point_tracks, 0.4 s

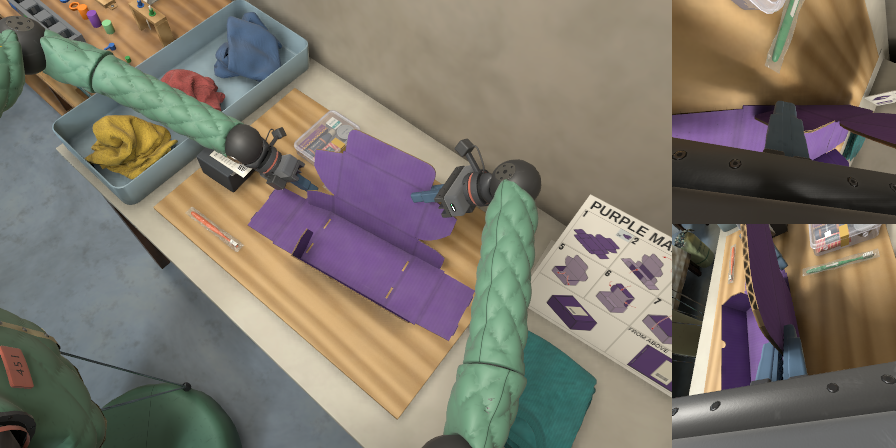R 172 -60 1050, -71 6 70, 52 -62 59, 2. L -59 -85 1241, 72 45 54, 60 -1 -80, 0. Base. Camera 1108, -1 -48 -88
0: (469.7, 188.3, 0.966)
1: (415.5, 197.6, 1.043)
2: (420.1, 191.2, 1.056)
10: (272.8, 163.5, 1.176)
11: (313.3, 188.2, 1.233)
12: (308.7, 188.7, 1.249)
base: (0.000, 0.000, 0.000)

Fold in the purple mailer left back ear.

0: (466.6, 190.1, 0.971)
1: (413.1, 198.8, 1.049)
2: (417.2, 193.2, 1.061)
10: (273.5, 191.3, 1.129)
11: (313.6, 210.4, 1.202)
12: (308.3, 209.8, 1.216)
base: (0.000, 0.000, -0.001)
